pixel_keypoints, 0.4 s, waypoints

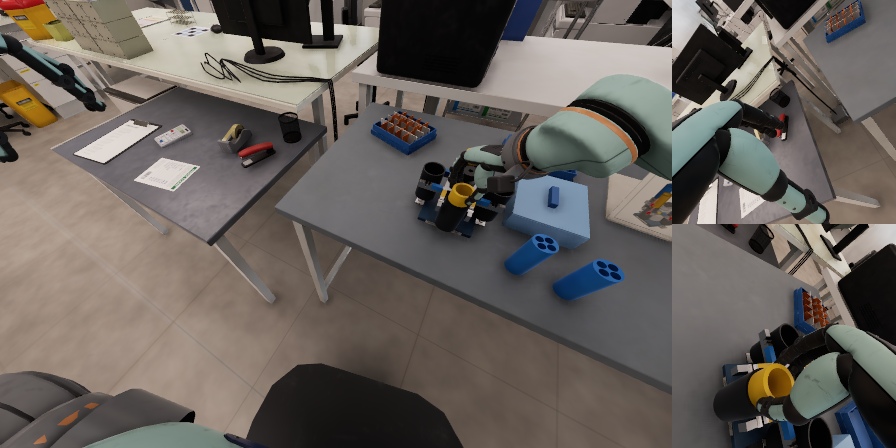R 234 -60 413, 6 59 81, -21 -78 59, 31, tips 13 17 104, 19 61 105, 3 61 105. L -309 -109 244, 6 59 80, -26 78 -56, 81, tips 13 10 103, 18 -89 104, 3 -90 105. Base. Camera 439, -5 -59 -80

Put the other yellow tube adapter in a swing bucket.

R655366516629464524619444502t500506499i499496499m500498499 L090116500 B500500500
